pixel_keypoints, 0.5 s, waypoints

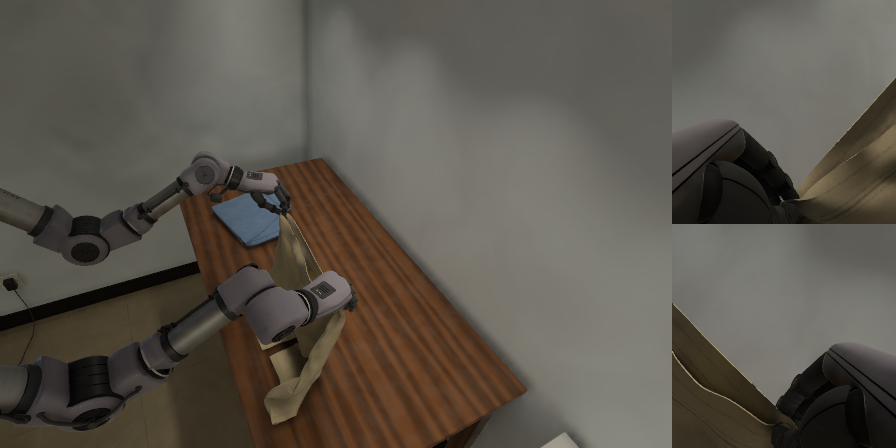R -3 167 838, 24 50 83, 62 -74 27, 0, tips 16 49 120, 22 61 126, 5 58 125, -11 53 122, -29 54 109. L -155 -35 1070, 38 69 62, -92 34 19, 0, tips 16 -47 121, 21 -58 125, 5 -57 125, -11 -51 122, -29 -53 109. Base. Camera 1015, 4 -77 -64

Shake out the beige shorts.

R502594559512627553517618552t504519490i498480492m500490495r500501500l500500500 L438445544455494541461490541t503478488i499518492m500509495r500500500l500500500 B500500500
